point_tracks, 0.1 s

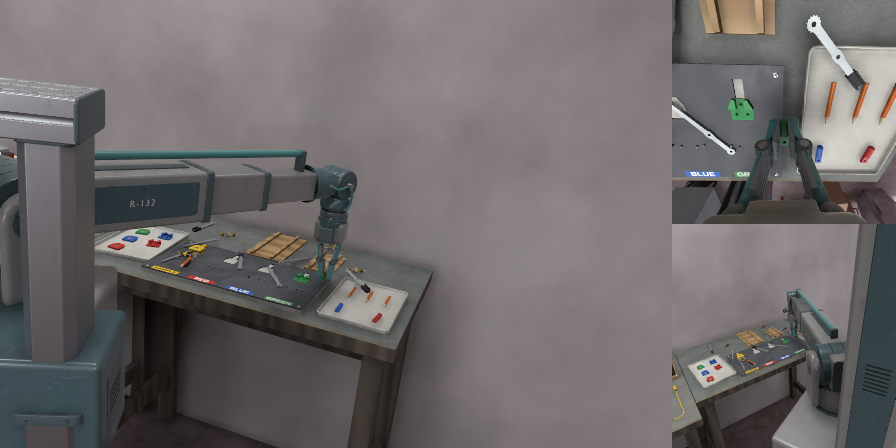R -25 117 1415, -13 94 31, 96 19 -21, 10. Base. Camera 607, 13 -94 -31
0: (330.7, 224.4, 1.378)
1: (318.7, 269.2, 1.418)
2: (330.5, 271.9, 1.412)
base: (0.000, 0.000, 0.000)

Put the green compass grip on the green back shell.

0: (317.8, 218.0, 1.417)
1: (306.8, 261.7, 1.458)
2: (317.3, 264.3, 1.451)
